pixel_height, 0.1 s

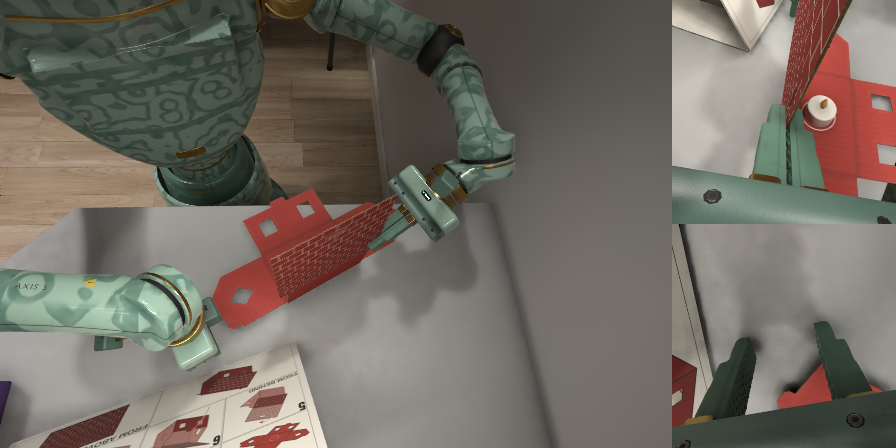R -168 618 61, -2 100 -4, -52 3 85, 46. L 102 526 197, -73 49 -48, -52 6 85, 1. Base. Camera 632, 7 92 39, 100 -8 0

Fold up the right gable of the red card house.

R203334011500500500499 L372241103500500500499 B500500500
